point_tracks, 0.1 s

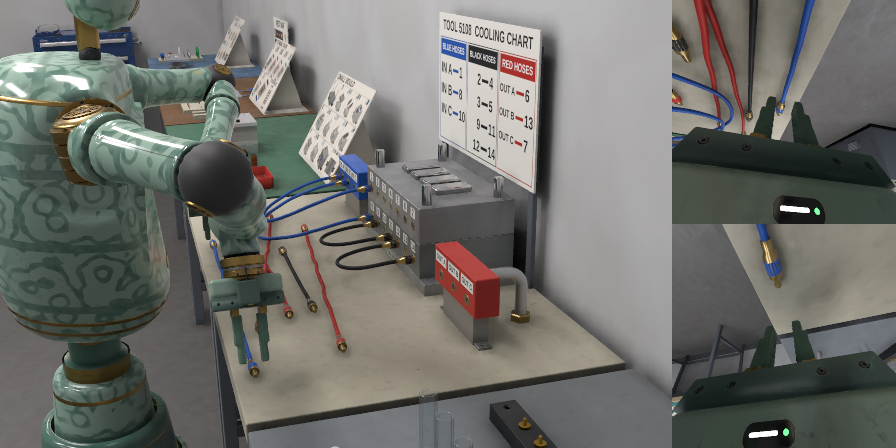R -127 202 1282, 13 99 -11, 97 -10 21, 23. L -267 19 1841, -6 73 68, -97 11 -20, 23. Base. Camera 656, -4 -95 -32
0: (243.4, 276.7, 1.295)
1: (238.5, 355.8, 1.277)
2: (266.4, 352.0, 1.287)
10: (212.4, 190.3, 1.760)
11: (204.6, 232.5, 1.837)
12: (224.3, 230.3, 1.846)
base: (0.000, 0.000, 0.000)

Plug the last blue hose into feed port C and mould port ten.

0: (243.4, 276.3, 1.296)
1: (238.4, 355.4, 1.278)
2: (266.4, 351.6, 1.287)
10: (212.4, 190.2, 1.761)
11: (204.7, 232.4, 1.838)
12: (224.3, 230.3, 1.846)
base: (0.000, 0.023, 0.000)
